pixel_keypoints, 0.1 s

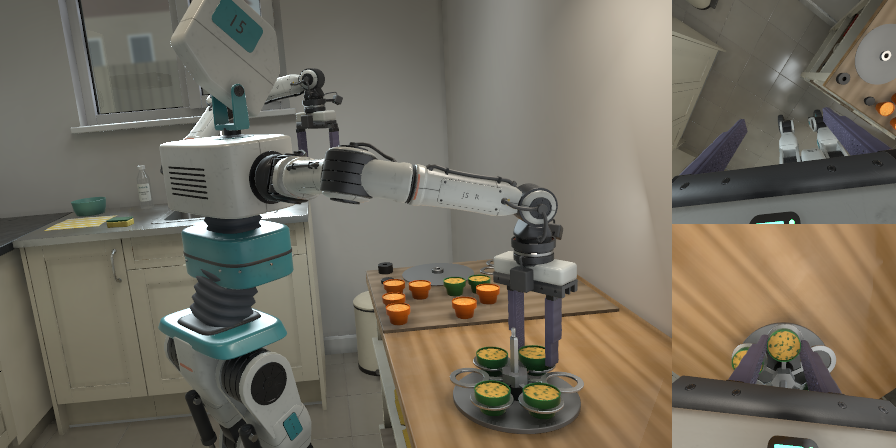R 340 219 985, 9 97 22, 62 12 -78, 53. L -47 -169 1725, 9 97 22, 68 10 -73, 128. Base. Camera 1373, -8 -97 -22

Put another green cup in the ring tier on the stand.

R695594501676682506718703497 L480355500 B500500500
